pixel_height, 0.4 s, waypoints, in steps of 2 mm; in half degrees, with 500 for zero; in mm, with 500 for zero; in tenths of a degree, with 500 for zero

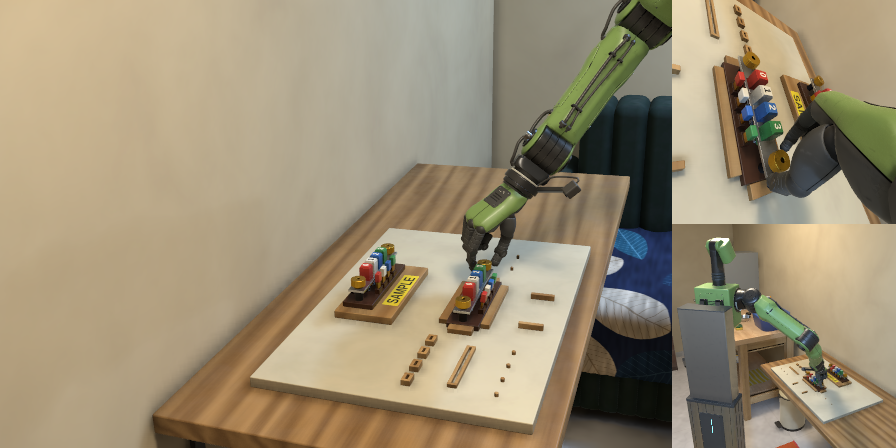R 235 602 1425, -12 98 15, -90 -4 -44, 18, tips 15 24 125, 15 70 126, 7 43 73, -10 40 66. Base. Camera 1491, -2 34 94, 100 5 0

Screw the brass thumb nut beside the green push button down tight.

R484261445500500500495t500505500i500494500m500500500r500500499 B500500500
